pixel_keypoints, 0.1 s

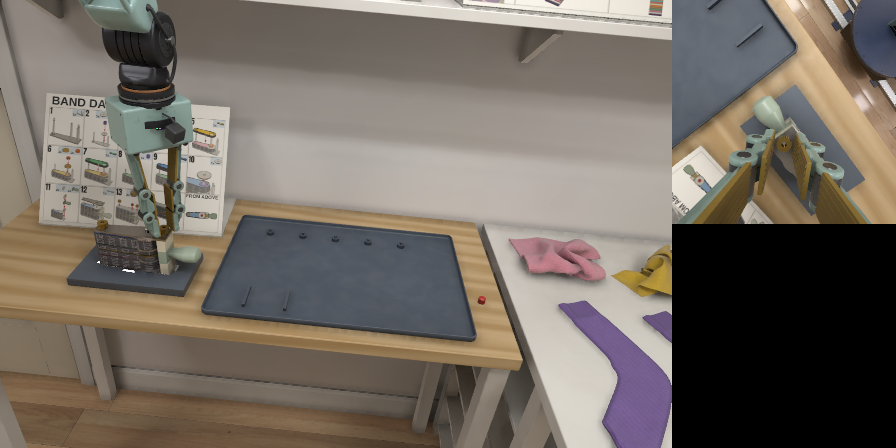R -335 -7 954, -8 85 52, -75 30 -60, 26. Base. Camera 644, 8 -85 -52

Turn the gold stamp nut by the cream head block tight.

R320409500336486504318500496
